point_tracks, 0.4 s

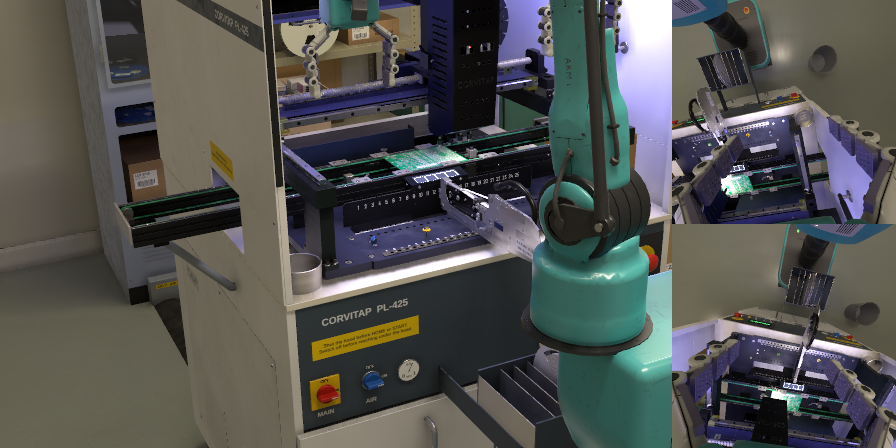R 421 -301 1704, 5 92 39, -92 20 -34, 116. L 27 -213 1574, 5 92 39, -92 20 -34, 116. Camera 1692, -5 -92 -40
0: (580.7, -20.4, 1.657)
1: (609.4, 44.5, 1.727)
2: (544.2, 55.1, 1.681)
10: (348.5, 15.3, 1.527)
11: (312.5, 96.6, 1.551)
12: (389.8, 83.9, 1.598)

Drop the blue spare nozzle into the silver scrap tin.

0: (579.3, 7.4, 1.675)
1: (607.6, 70.4, 1.746)
2: (543.1, 81.6, 1.699)
10: (349.8, 45.1, 1.545)
11: (314.1, 124.9, 1.569)
12: (390.5, 111.7, 1.616)
